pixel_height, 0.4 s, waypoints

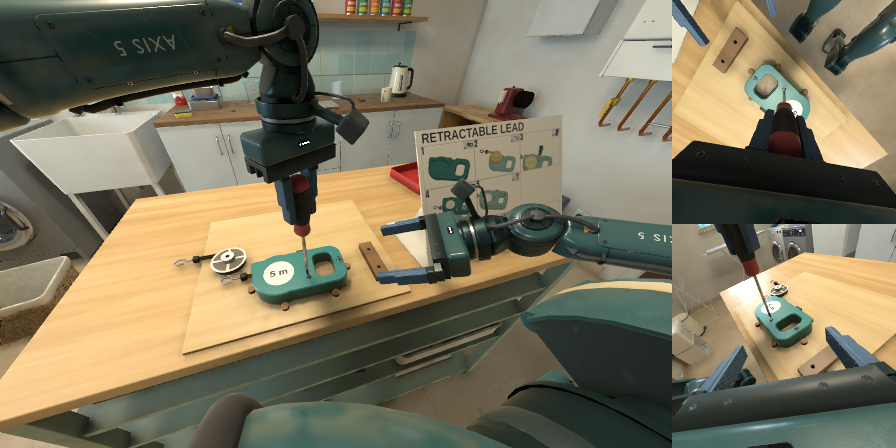R 91 288 285, -90 39 18, 20 1 98, 110. L -55 196 281, 0 100 -1, -69 -1 -73, 29. Base. Camera 396, 0 62 78, 100 0 0

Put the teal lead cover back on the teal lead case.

R386250107 L298210200500396500472
